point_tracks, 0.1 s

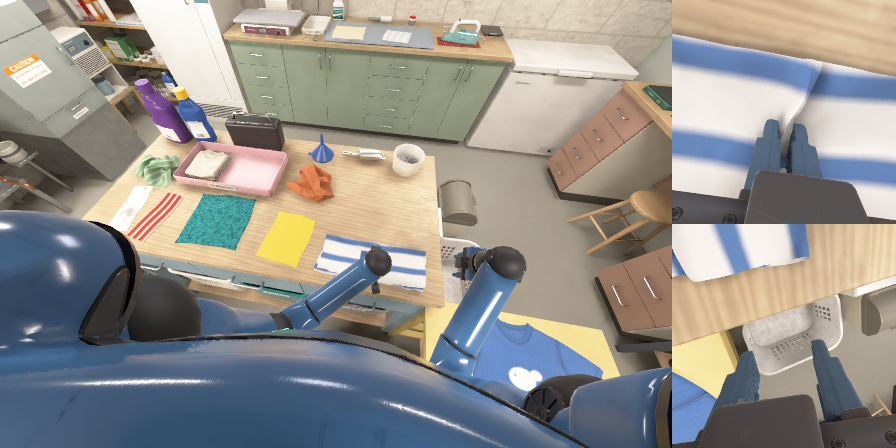R 397 136 724, 7 22 97, 19 -96 20, 48. L 135 130 837, 9 11 99, 98 17 -11, 12. Base. Camera 798, 0 -53 -85
0: (478.4, 263.5, 0.607)
1: (457.1, 275.7, 0.717)
2: (458.8, 254.6, 0.731)
10: (373.8, 259.5, 0.718)
11: (375.4, 258.7, 0.835)
12: (366.9, 257.1, 0.839)
base: (0.000, 0.000, 0.000)

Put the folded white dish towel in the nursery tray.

0: (478.3, 263.4, 0.608)
1: (457.1, 275.6, 0.718)
2: (458.7, 254.5, 0.731)
10: (374.0, 259.7, 0.720)
11: (374.5, 258.8, 0.838)
12: (367.7, 257.5, 0.840)
